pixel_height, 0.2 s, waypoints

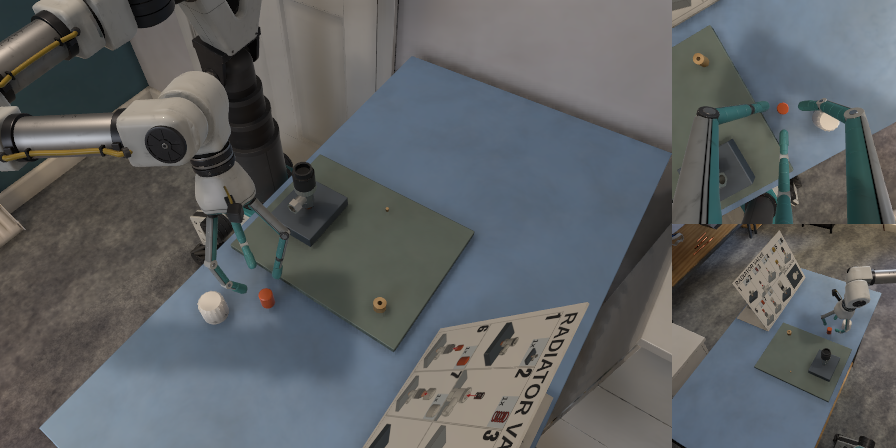R -163 697 414, 14 94 -30, -98 17 7, 51, tips 0 -32 199, 27 16 199, -27 16 199. Base. Camera 779, -4 81 59, 100 5 0

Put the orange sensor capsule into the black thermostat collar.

R261286053500500500492t500503500i497498500m503498500 B500500500
